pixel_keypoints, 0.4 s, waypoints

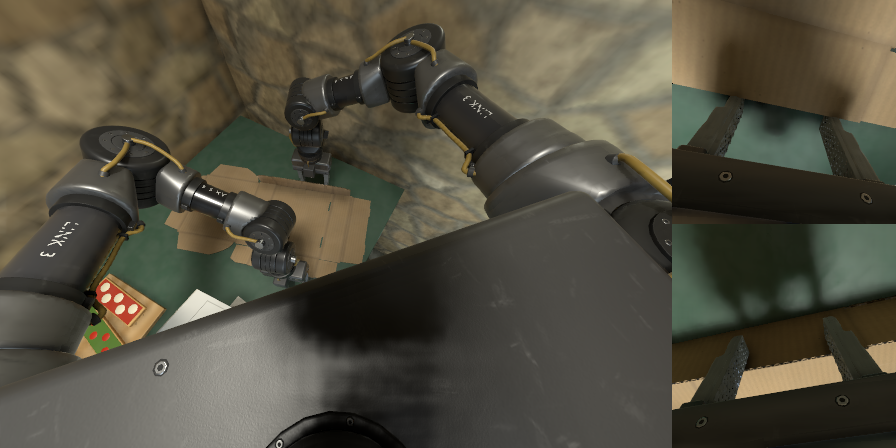R -72 -145 757, 0 42 91, 98 17 -8, 70. L -130 155 659, 0 43 90, 98 17 -7, 70. Base. Head -19 65. Camera 677, 0 -43 -90

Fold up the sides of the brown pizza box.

R472413503464444502490451502 L448556502 B500500500
